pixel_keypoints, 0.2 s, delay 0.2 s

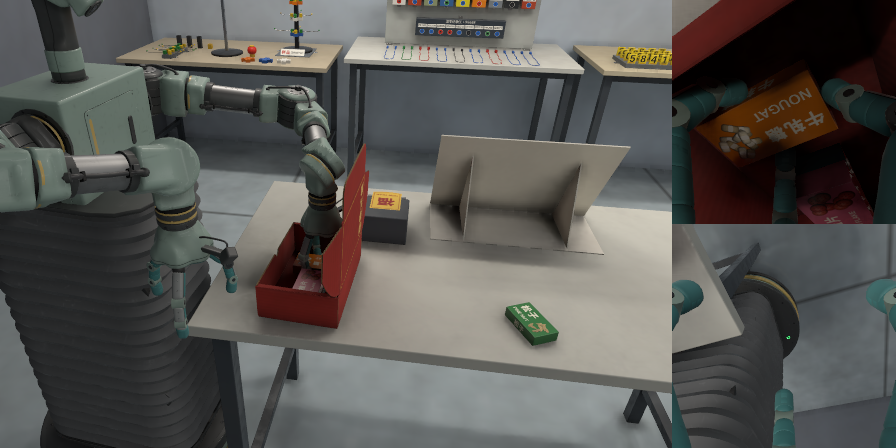R -240 125 846, -1 86 50, -83 27 -49, 125, tips 0 -70 147, 62 36 147, -61 36 147. L -31 87 1169, -1 86 50, 98 11 -18, 62, tips 0 39 146, 33 -19 147, -35 -18 147. Base. Camera 1469, 1 -86 -50

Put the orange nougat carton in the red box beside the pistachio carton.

R284552458340631446256659479t500509500i492495500m508495500 L484476491508550489462541494t500517500i515490499m486490499 B500500500
